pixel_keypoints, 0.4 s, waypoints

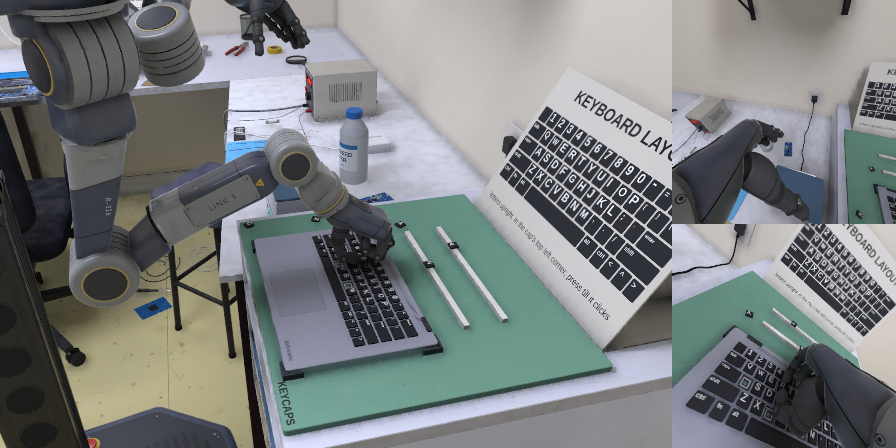R 45 63 1003, 0 85 52, 98 -11 18, 4, tips 17 33 107, 18 59 108, 6 45 64, -10 42 58, -21 42 52. L -102 -338 1163, 35 92 14, -65 35 -67, 96, tips 15 12 123, 21 -106 124, 4 -106 125, -13 -107 122, -28 -104 102. Base. Camera 607, 0 -85 -53

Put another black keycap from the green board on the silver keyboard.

R529451494521550495539546496t500494500i499507500m500500502r500499501l500500501 B500500500
